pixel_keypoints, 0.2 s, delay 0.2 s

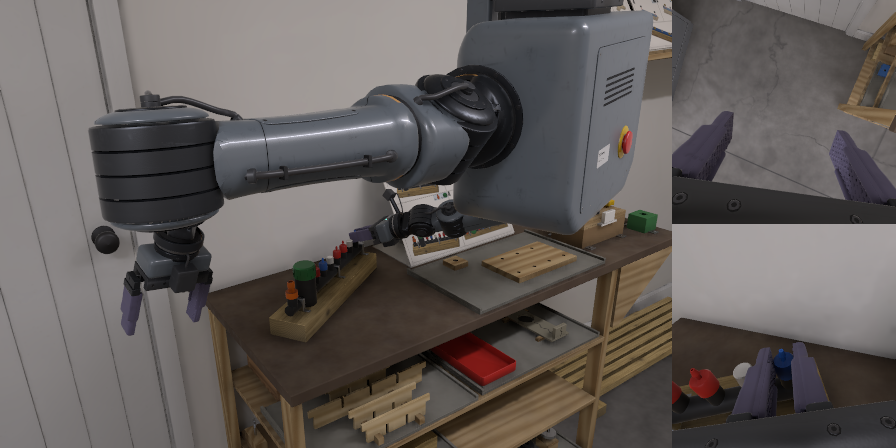R 58 31 1552, -80 19 58, 50 -33 80, 19. L -265 142 852, -29 86 41, 74 -7 67, 94. Base. Camera 692, -5 -93 -36

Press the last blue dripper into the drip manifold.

R556503500515520496525510504 L340538500 B500500500
